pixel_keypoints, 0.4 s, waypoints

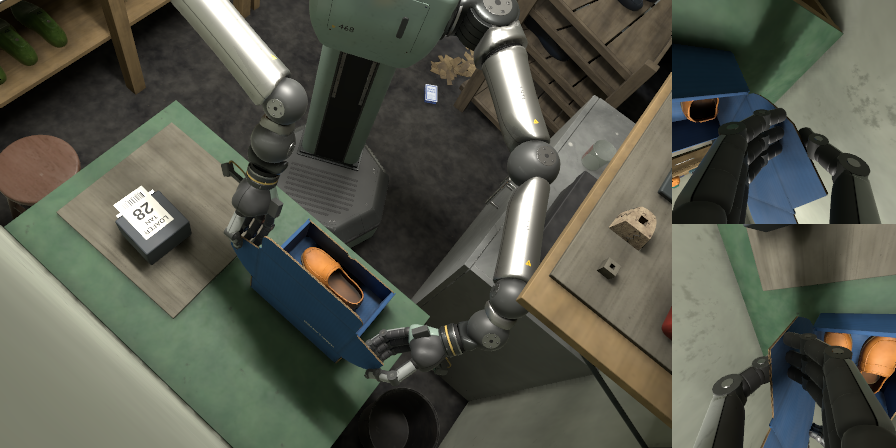R -186 31 1024, -33 75 57, 55 -34 76, 2, tips 0 -11 144, 23 8 147, 0 9 146, -23 10 146. L 73 275 1024, -91 33 25, -1 59 -80, 15, tips 0 25 145, 23 -7 147, 0 -7 147, -23 -8 147. Base. Camera 1197, 17 -40 -90

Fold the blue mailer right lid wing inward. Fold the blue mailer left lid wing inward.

R421451500403524502409520498t500510496i500494498m500495498r500495498 L593680500536711506535699494t500490498i500503498m500503498r500504497 B500500500
